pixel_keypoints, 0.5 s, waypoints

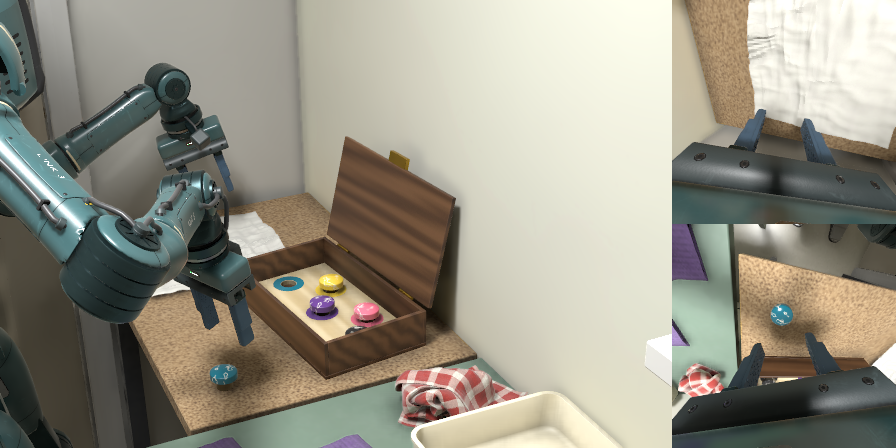R -144 136 1486, 18 81 56, -74 -27 62, 58. L -214 -60 1933, 29 81 51, -93 36 -4, 50. Base. Camera 841, -3 -90 -43

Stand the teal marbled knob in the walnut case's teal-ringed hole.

R364569502406688502366660501 L351359500 B500500500
